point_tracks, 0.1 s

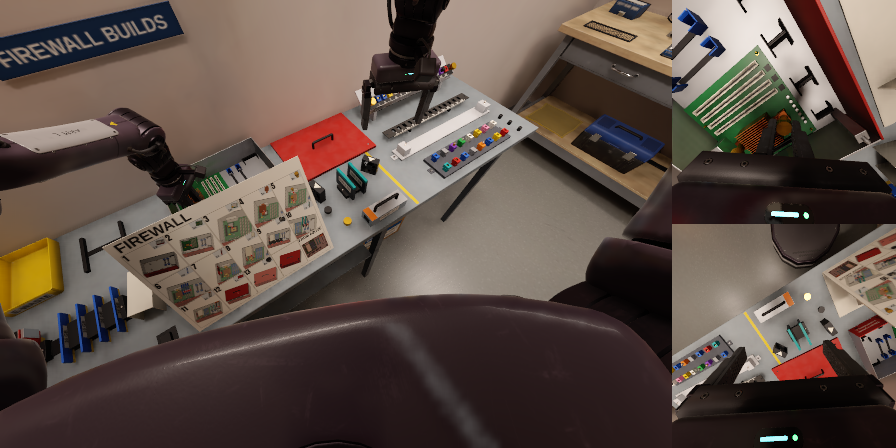R 121 -225 499, 0 49 87, -99 15 -8, 110. L -437 -63 720, 0 49 87, -6 87 -48, 21. Base. Camera 665, 0 -49 -87
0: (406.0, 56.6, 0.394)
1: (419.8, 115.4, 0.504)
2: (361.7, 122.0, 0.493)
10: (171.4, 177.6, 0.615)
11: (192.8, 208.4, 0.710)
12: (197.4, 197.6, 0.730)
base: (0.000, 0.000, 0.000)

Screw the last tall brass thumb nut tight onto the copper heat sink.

0: (405.9, 56.7, 0.394)
1: (419.8, 115.5, 0.504)
2: (361.6, 122.0, 0.493)
10: (171.4, 177.7, 0.615)
11: (191.9, 210.5, 0.707)
12: (198.3, 195.7, 0.734)
